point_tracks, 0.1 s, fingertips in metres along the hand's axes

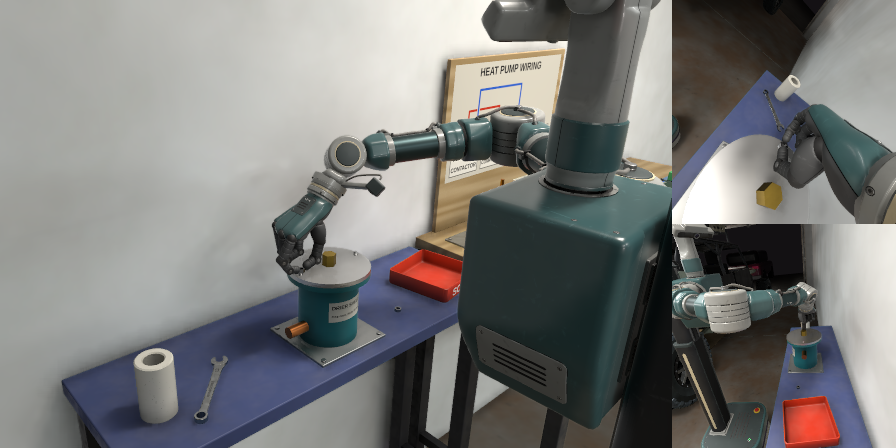R -65 87 1043, -6 94 35, -75 19 -64, 2, tips 18 34 106, 18 58 108, 6 45 63, -10 42 56, -22 42 51. Camera 1407, 2 -93 -38
0: (301.6, 208.0, 1.002)
1: (303.5, 270.4, 1.050)
2: (293.7, 273.4, 1.036)
3 thumb: (0.018, 0.034, 0.106)
4 index: (0.018, 0.058, 0.108)
5 middle: (0.006, 0.045, 0.063)
6 ring: (-0.010, 0.042, 0.056)
7 little: (-0.022, 0.042, 0.051)

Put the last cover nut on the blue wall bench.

0: (300.5, 209.1, 1.004)
1: (301.3, 271.3, 1.052)
2: (296.3, 275.4, 1.035)
3 thumb: (0.017, 0.036, 0.105)
4 index: (0.019, 0.052, 0.106)
6 ring: (-0.011, 0.042, 0.056)
